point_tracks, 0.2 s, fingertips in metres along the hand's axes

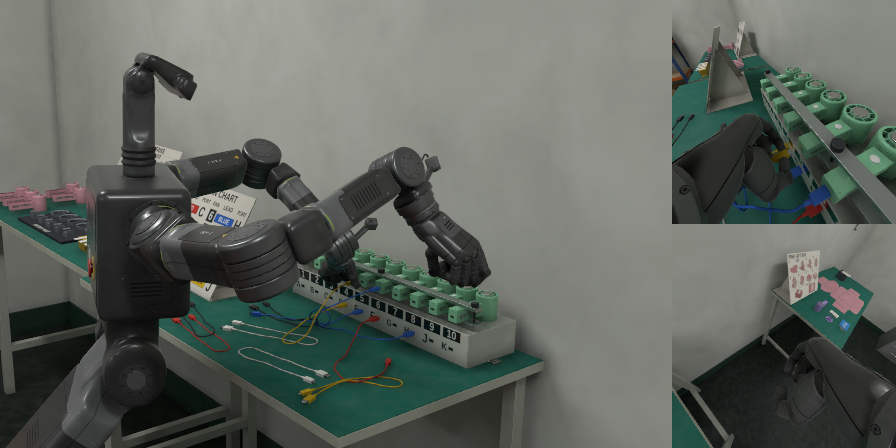R 202 102 1452, 4 86 51, 86 23 -45, 11, tips 17 29 106, 17 66 108, 6 43 74, -10 40 65, -21 39 60. L 42 153 2139, 41 75 53, 53 28 -80, 1, tips 16 -35 106, 18 -57 108, 7 -46 62, -10 -44 55, -22 -42 50. Base. Camera 776, 1 -97 -25
0: (457.5, 222.5, 1.390)
1: (446.6, 281.4, 1.459)
2: (463.5, 286.2, 1.445)
3 thumb: (0.017, 0.029, 0.106)
4 index: (0.017, 0.066, 0.108)
5 middle: (0.006, 0.043, 0.074)
6 ring: (-0.010, 0.040, 0.065)
7 little: (-0.021, 0.039, 0.060)
10: (332.1, 249.3, 2.076)
11: (354.2, 286.1, 2.131)
12: (349.6, 283.2, 2.148)
13 thumb: (0.016, -0.035, 0.106)
14 index: (0.018, -0.057, 0.108)
15 middle: (0.007, -0.046, 0.062)
16 ring: (-0.010, -0.044, 0.055)
17 little: (-0.022, -0.042, 0.050)
base: (0.000, 0.000, 0.000)

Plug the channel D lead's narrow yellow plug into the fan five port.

0: (457.5, 222.5, 1.390)
1: (446.6, 281.4, 1.458)
2: (463.5, 286.2, 1.445)
4 index: (0.017, 0.065, 0.108)
5 middle: (0.006, 0.044, 0.074)
10: (330.6, 249.1, 2.075)
11: (352.4, 286.0, 2.130)
12: (348.0, 283.3, 2.146)
13 thumb: (0.018, -0.045, 0.101)
14 index: (0.020, -0.046, 0.102)
15 middle: (0.007, -0.046, 0.063)
16 ring: (-0.011, -0.043, 0.055)
